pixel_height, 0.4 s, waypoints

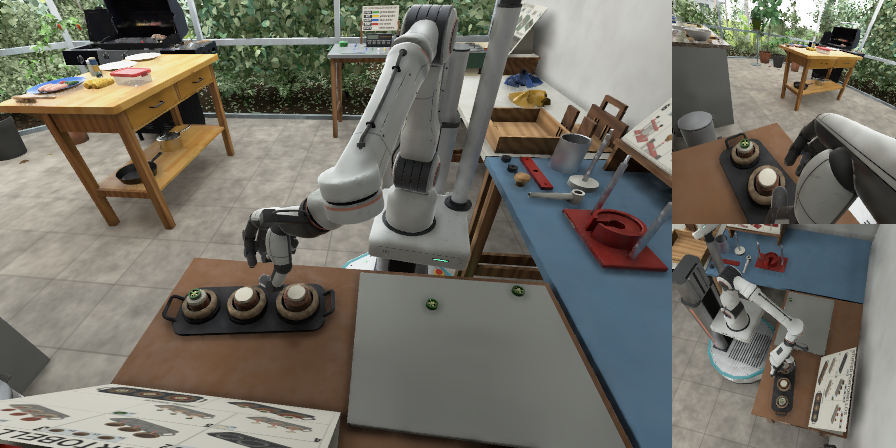R -170 468 422, -37 90 -23, -56 -2 83, 21, tips 24 37 155, 24 96 157, 9 62 105, -14 57 94, -30 56 84. Camera 580, -2 63 78, 100 3 0

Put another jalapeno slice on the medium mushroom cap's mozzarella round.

R331275112500469499501t500500500i500500500m500500499r500500500l500501500
